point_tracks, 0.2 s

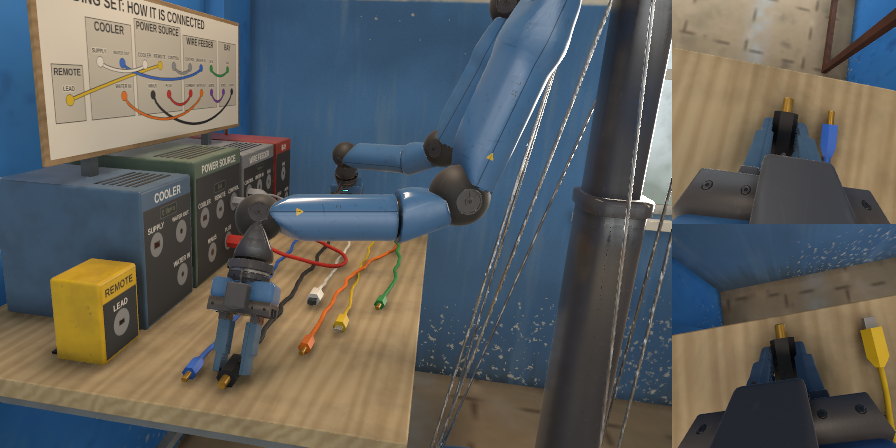R 40 -44 1736, 6 71 70, 98 9 -17, 29. L -149 204 782, -13 96 -25, -98 -9 17, 29. Base. Camera 427, 5 -96 -26
0: (345.8, 180.8, 1.652)
1: (340.0, 208.7, 1.740)
2: (354.9, 209.9, 1.732)
10: (246.8, 282.3, 0.812)
11: (216.4, 361.7, 0.786)
12: (248.2, 366.3, 0.778)
base: (0.000, 0.000, 0.000)

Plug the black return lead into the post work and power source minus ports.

0: (346.2, 178.4, 1.648)
1: (344.4, 206.8, 1.734)
2: (350.6, 207.3, 1.731)
10: (247.8, 277.5, 0.810)
11: (226.0, 358.0, 0.782)
12: (239.2, 360.1, 0.779)
